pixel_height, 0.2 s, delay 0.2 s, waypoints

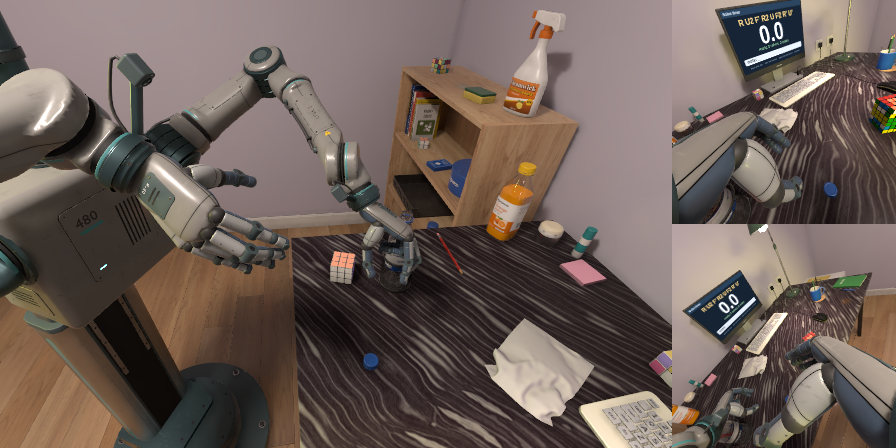R -86 232 327, 67 51 54, 47 27 -84, 93, tips 15 -10 122, 21 103 119, 4 105 123, -13 105 119, -28 101 98. L 108 436 425, -7 90 -42, -98 1 19, 44, tips 15 -18 122, 24 -77 123, 6 -78 123, -8 -31 78, -18 -32 71. Camera 623, 1 60 80, 100 -2 0

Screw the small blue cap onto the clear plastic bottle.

R260211391500500500500 L375325111527504494501t500501500i500500500m500499500r500500500l500500499
